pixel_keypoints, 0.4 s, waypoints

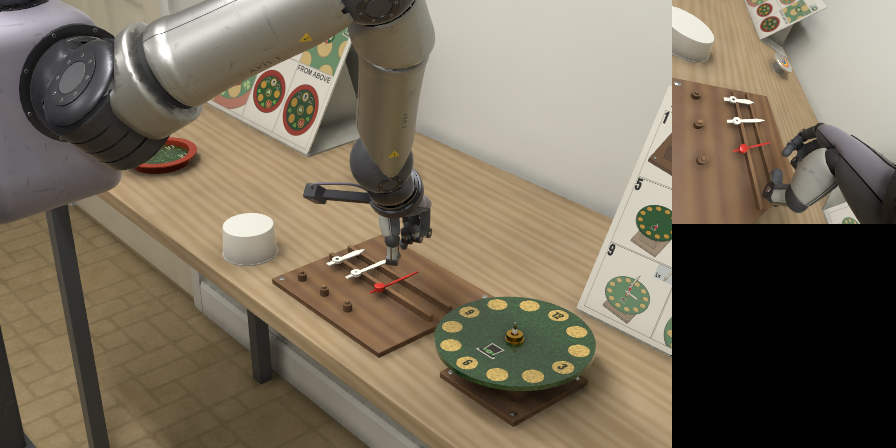R 81 40 1340, 4 88 47, 37 -45 81, 11, tips 14 23 90, 15 56 92, 5 36 62, -8 34 55. Base. Camera 747, -4 -88 -47

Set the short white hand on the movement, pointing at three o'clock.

R507408571514535571506522567t500500500i500501500m500500500r500500500 B500500500
